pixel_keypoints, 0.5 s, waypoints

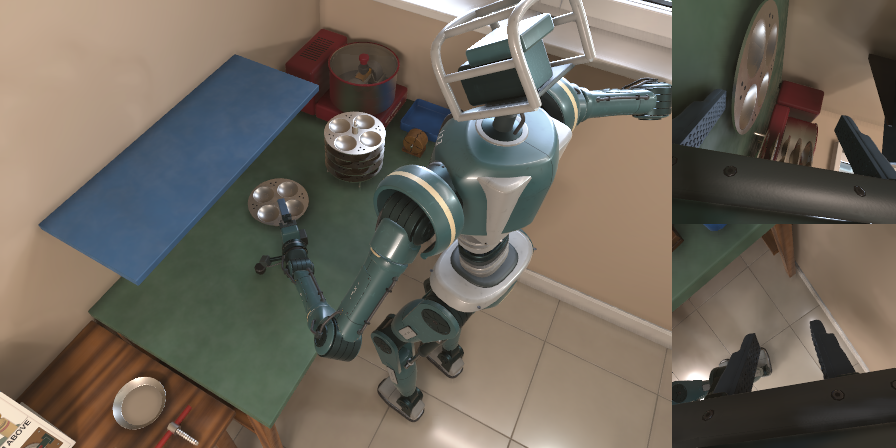R 505 -273 1625, -22 34 92, 80 -47 37, 51. L -151 -18 1476, -27 -67 69, -5 -71 -71, 109. Base. Camera 1242, 0 -60 -80

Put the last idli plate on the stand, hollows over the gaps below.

R675343500 L453515518442450518447497517 B500500500
